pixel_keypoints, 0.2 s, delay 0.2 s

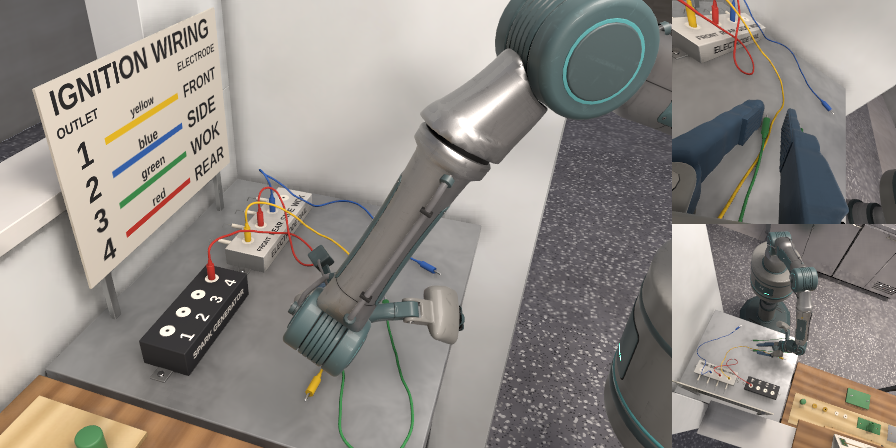R 25 99 893, 14 -8 99, 98 -9 -15, 26. Camera 1499, 1 -83 -55

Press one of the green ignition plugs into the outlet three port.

R514646521500612516529605521
